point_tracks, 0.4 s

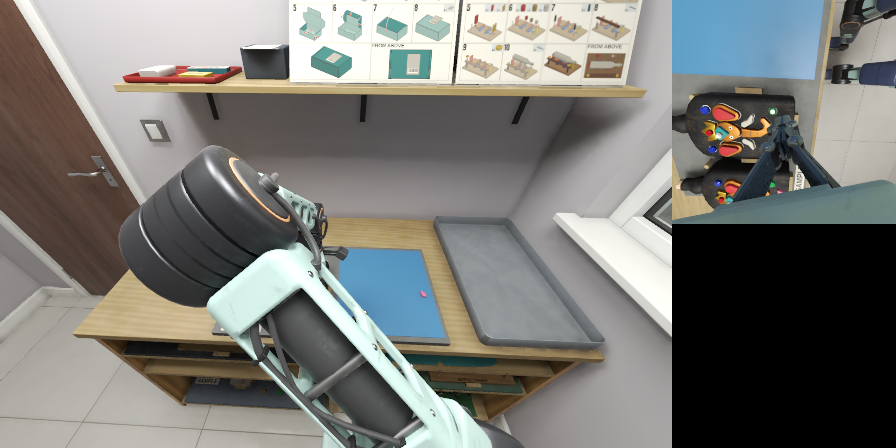R -65 201 718, 0 77 63, 26 61 -75, 0. Base. Camera 733, 0 -77 -64
0: (309.9, 264.7, 0.641)
1: (311.9, 289.4, 0.725)
2: (313.2, 295.1, 0.710)
base: (0.000, 0.000, 0.000)

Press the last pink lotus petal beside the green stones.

0: (344.1, 261.1, 0.659)
1: (337.7, 283.5, 0.749)
2: (348.8, 293.7, 0.721)
